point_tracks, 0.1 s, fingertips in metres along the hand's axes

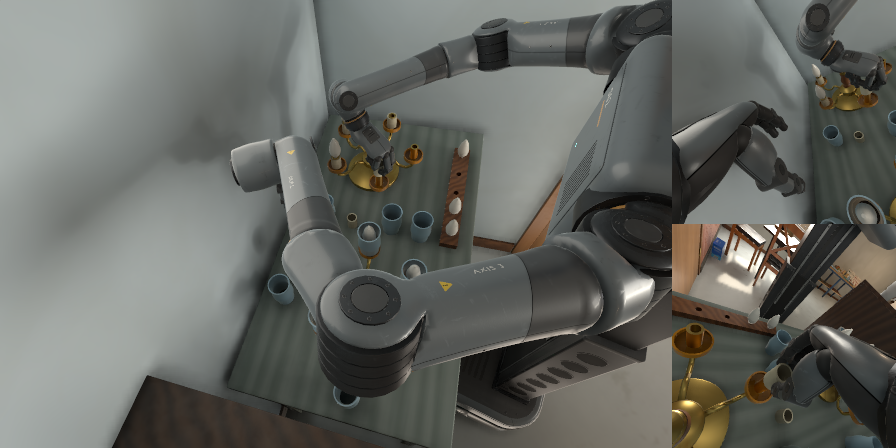R 120 -165 1062, 9 51 86, 68 60 -43, 23, tips 16 26 123, 25 67 125, 6 64 124, -14 42 56. L -113 -84 826, 9 51 86, 19 84 -51, 76, tips 16 0 124, 28 -93 125, 6 -93 125, -13 -40 67. Base. Camera 1018, -8 -51 -86
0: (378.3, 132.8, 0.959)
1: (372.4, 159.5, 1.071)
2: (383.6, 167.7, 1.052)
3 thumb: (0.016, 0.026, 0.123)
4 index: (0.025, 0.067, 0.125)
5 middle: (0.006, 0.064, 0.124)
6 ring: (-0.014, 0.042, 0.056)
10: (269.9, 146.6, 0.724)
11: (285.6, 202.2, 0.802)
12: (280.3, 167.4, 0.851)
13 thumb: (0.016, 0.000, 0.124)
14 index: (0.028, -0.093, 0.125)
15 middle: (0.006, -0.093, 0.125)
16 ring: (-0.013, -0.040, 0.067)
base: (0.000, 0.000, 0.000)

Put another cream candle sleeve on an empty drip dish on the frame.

0: (378.1, 134.3, 0.964)
1: (374.3, 162.2, 1.072)
2: (381.5, 167.4, 1.060)
3 thumb: (0.017, 0.037, 0.121)
4 index: (0.025, 0.061, 0.124)
5 middle: (0.006, 0.060, 0.123)
6 ring: (-0.013, 0.042, 0.057)
10: (269.9, 146.7, 0.723)
11: (285.6, 202.2, 0.802)
12: (280.2, 167.5, 0.851)
14 index: (0.028, -0.092, 0.125)
16 ring: (-0.013, -0.040, 0.066)
